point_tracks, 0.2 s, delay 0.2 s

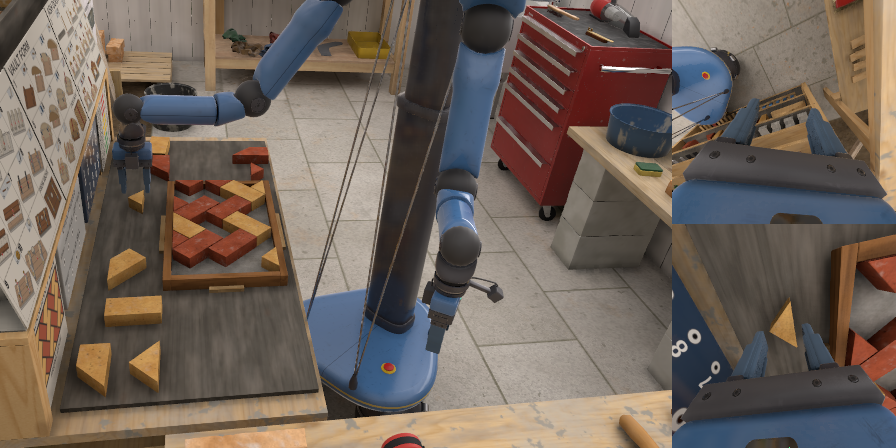R -534 -98 1706, -9 84 54, 98 -3 21, 49. L 210 227 1311, -10 83 54, -37 48 -80, 66. Base. Camera 971, 10 -83 -54
0: (131.1, 145.6, 1.641)
1: (121.3, 186.4, 1.699)
2: (148.2, 185.9, 1.713)
10: (448.4, 288.1, 1.245)
11: (431.9, 346.9, 1.276)
12: (442.2, 321.1, 1.345)
base: (0.000, 0.000, 0.000)

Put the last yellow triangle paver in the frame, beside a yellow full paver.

0: (130.3, 145.5, 1.642)
1: (120.2, 186.1, 1.699)
2: (147.2, 185.8, 1.714)
10: (448.7, 288.2, 1.245)
11: (432.2, 347.1, 1.276)
12: (442.4, 321.2, 1.345)
base: (0.000, 0.000, 0.001)
